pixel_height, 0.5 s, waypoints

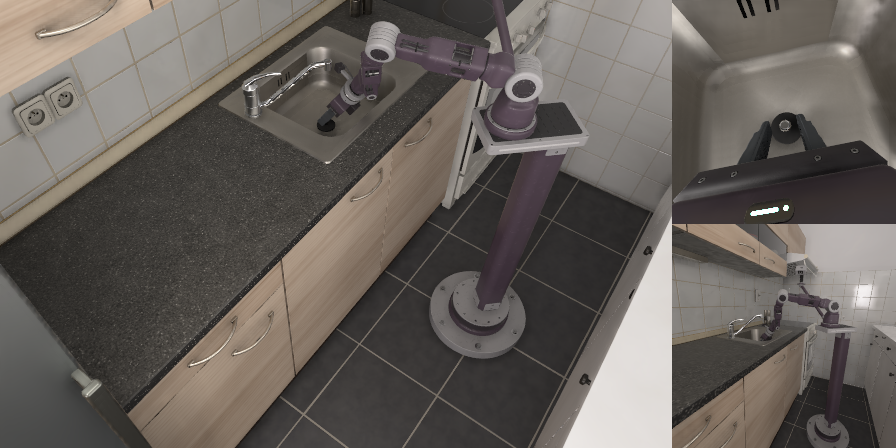R -24 1164 1389, -47 83 31, 56 0 83, 44. Camera 1206, 0 77 63, 100 0 0

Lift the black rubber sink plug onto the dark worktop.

R325118029500500500469
